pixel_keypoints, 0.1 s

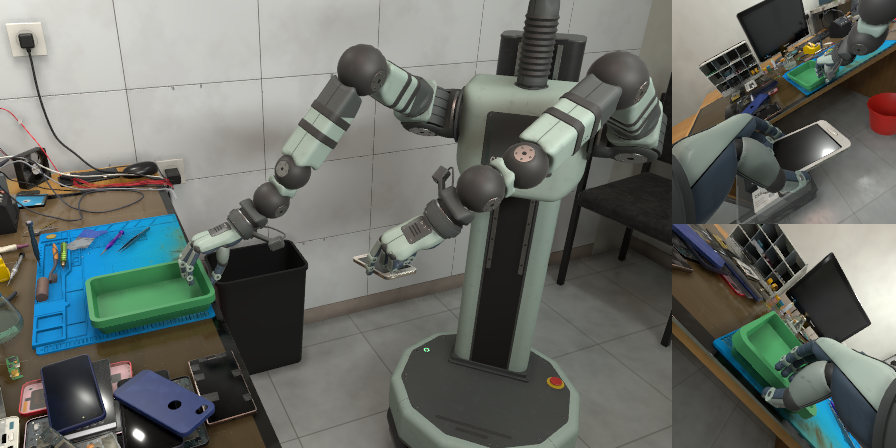R -257 105 1102, -32 91 28, -85 -14 -51, 26, tips 13 19 105, 17 57 106, 3 58 105, -10 58 102. L 88 68 960, -18 64 74, 91 -17 37, 34, tips 13 -9 104, 12 -74 106, 5 -38 53, -8 -36 47. Camera 622, 1 -89 -45

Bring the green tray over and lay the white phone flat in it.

R382503506375590503356587508t500505500i500494500m500495500r500495500 L572488500562556497541563503t502483498i501518499m500500500r500500500
